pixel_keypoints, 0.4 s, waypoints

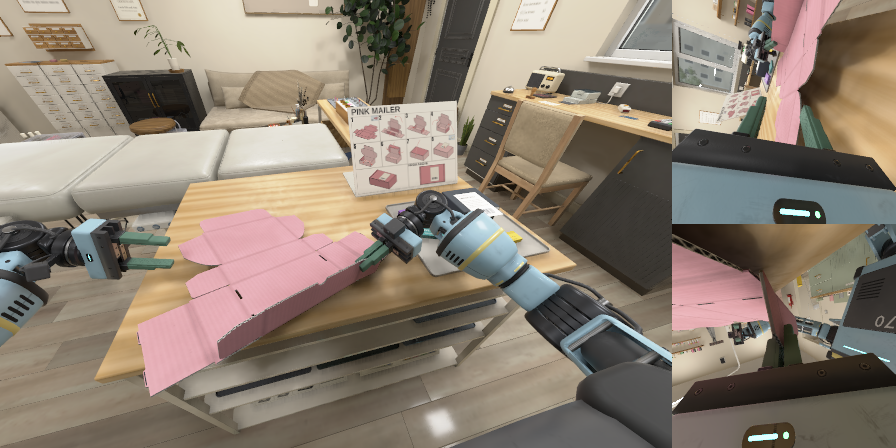R 57 85 480, -78 57 -26, 59 54 -60, 3. L -351 59 456, 96 9 27, -22 85 49, 48. Base. Head -14 41. Camera 458, 0 -76 -65

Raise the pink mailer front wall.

R562503530523547511528554520 L255536498 B500500500 E501500
